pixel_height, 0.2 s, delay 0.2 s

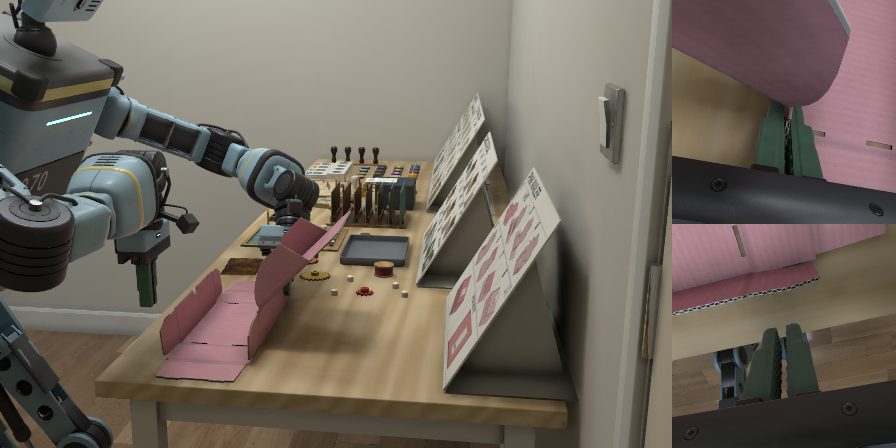R -305 444 1285, 1 100 0, -15 0 -99, 6. L -98 494 1488, -9 76 -64, -99 0 15, 3. Base. Camera 533, 0 24 97, 100 0 0

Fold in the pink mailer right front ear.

R148302079500500500502 L283289034501500500498
